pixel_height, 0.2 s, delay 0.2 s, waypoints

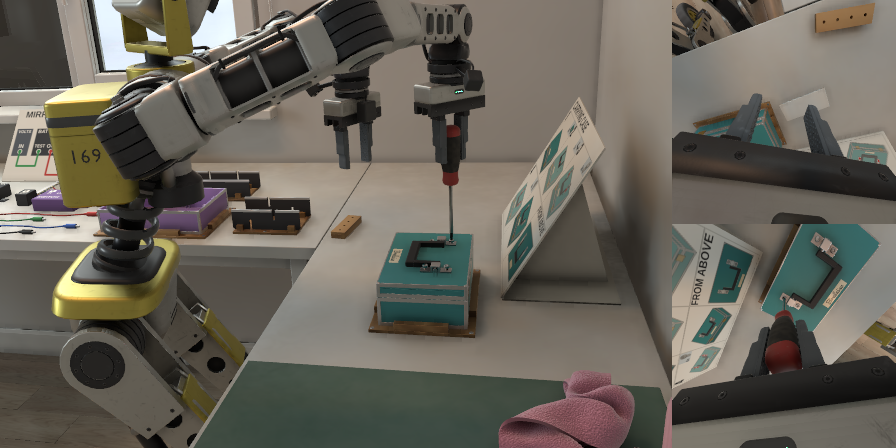R 172 309 1149, 1 100 0, -87 0 -50, 29. L 15 351 1316, 0 100 0, 68 0 73, 52. Base. Camera 552, -2 34 94, 100 6 0

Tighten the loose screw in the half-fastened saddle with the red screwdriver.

R450153243500561500471 L355158201 B499500500
